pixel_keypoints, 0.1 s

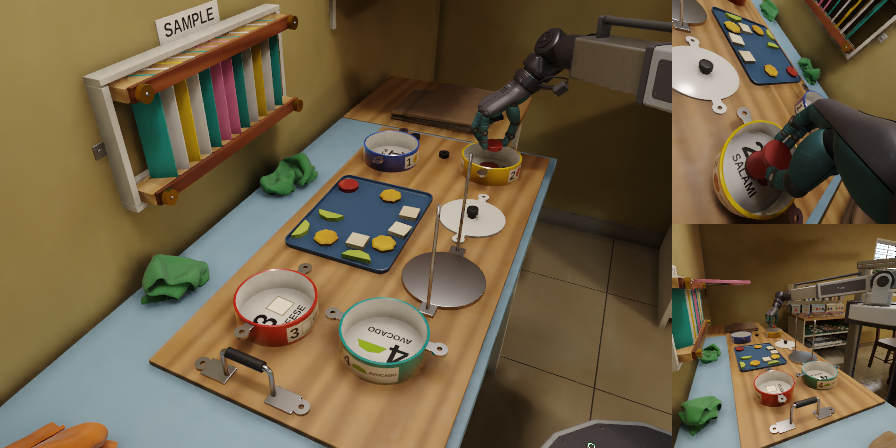R 359 -188 1196, 2 82 58, -100 6 -5, 33, tips 15 19 122, 24 67 123, 6 68 123, -8 29 66, -17 31 59. Base. Camera 640, -2 -81 -58

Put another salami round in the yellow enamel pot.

R663301502663375501648377502t501508499i499495499m500497499r500500499l501500501 B500500500
